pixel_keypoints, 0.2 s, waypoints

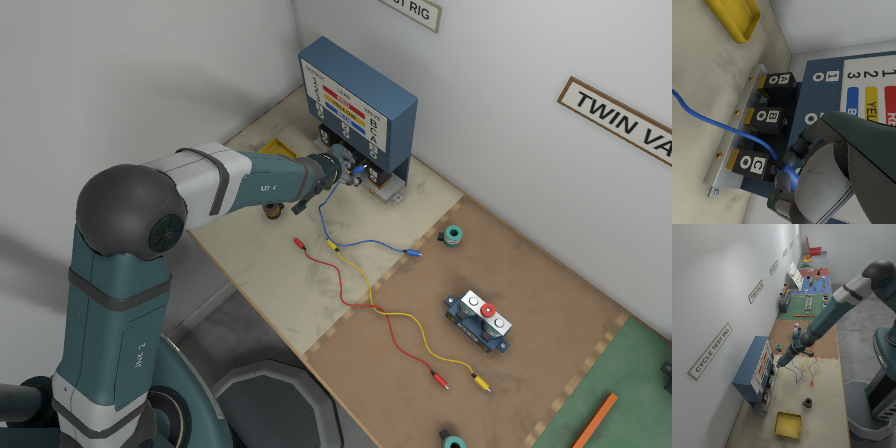R 53 -115 935, 69 27 67, -18 -84 52, 0, tips 16 37 105, 19 58 107, 6 45 63. Camera 1803, -8 -44 -89

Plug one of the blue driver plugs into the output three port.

R491388510528422509526412509t504522486i505478483m500500500
